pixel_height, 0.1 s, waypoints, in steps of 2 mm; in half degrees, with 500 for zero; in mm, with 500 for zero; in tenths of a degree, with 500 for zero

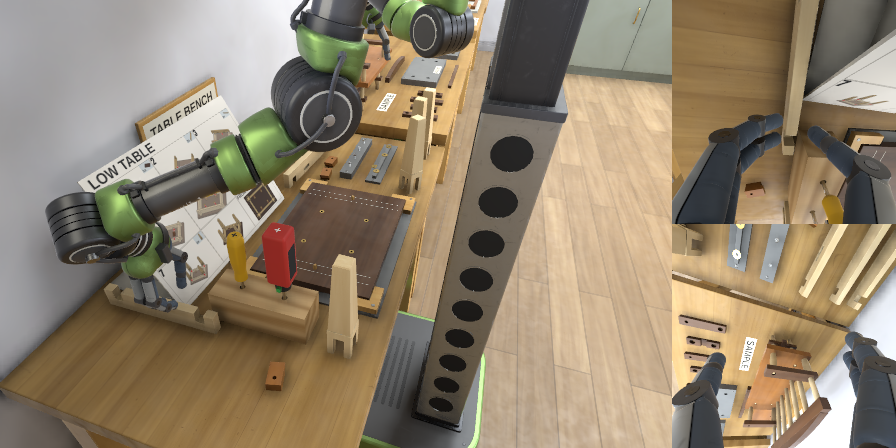R 80 380 1301, -11 96 24, -99 -9 -11, 126, tips 0 -75 146, 12 74 147, -12 74 147. L -292 566 519, 7 100 6, 31 -8 95, 28, tips 0 35 145, 12 -10 146, -12 -10 146. Base. Camera 1413, 0 61 79, 100 0 0

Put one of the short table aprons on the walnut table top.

R362053517499502500500i500500500m500500500 L165294423505499502501t500500500i500500500m500500500 B500500500
